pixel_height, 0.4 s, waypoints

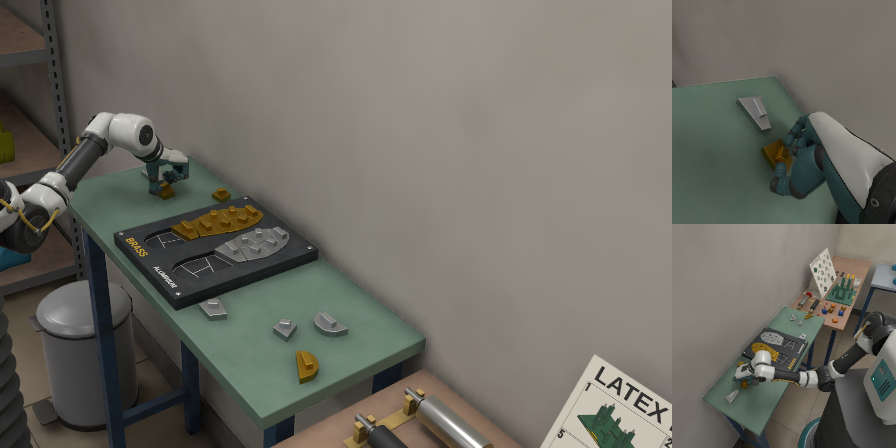R -346 815 1525, 3 100 6, 45 -6 89, 16, tips 17 24 107, 18 66 107, 6 43 74, -10 40 66, -22 39 59. Base. Camera 829, 3 50 86, 100 -7 0

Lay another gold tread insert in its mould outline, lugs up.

R165188014500500500491t501506500i500492501m500500500r500500500l500500500 B500500500
